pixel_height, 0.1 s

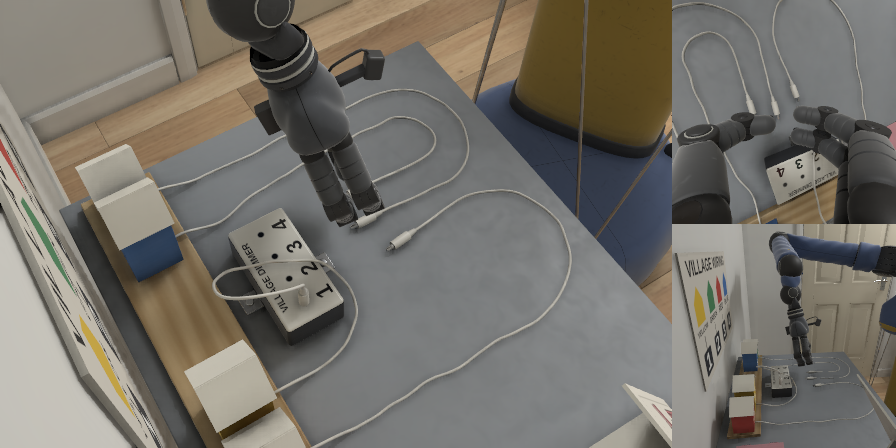R 11 741 488, 35 92 -16, 20 -24 -95, 19, tips 0 -22 158, 15 20 160, -15 20 160. Camera 813, -1 86 51, 100 1 0

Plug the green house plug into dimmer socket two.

R357193061506486513501t500500501i500500500m500500500
